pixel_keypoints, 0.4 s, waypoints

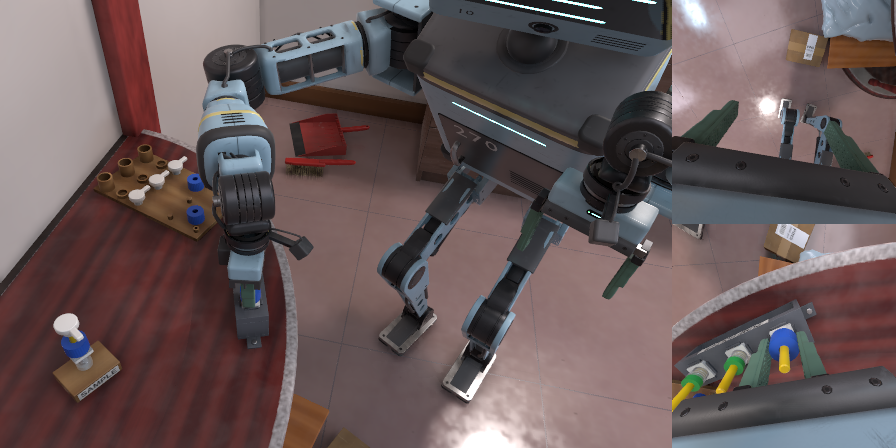R -143 111 891, -9 71 70, -1 70 -71, 33. L 305 52 707, -9 71 70, -77 -49 40, 110. Base. Camera 805, 9 -71 -70

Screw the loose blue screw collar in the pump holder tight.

R413526502426589494403609509 L768457500
